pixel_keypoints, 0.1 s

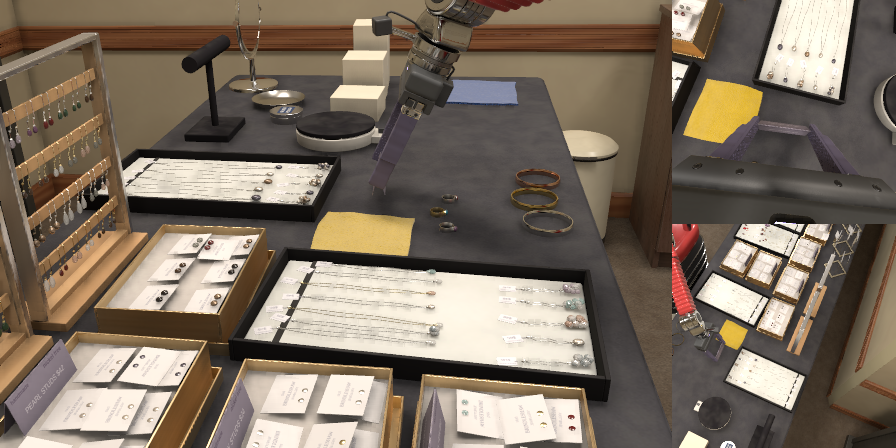R 68 -88 1083, -37 82 44, 10 -44 89, 90. Camera 1210, -3 -90 -43

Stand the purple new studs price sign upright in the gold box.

R574285487540412489543375487
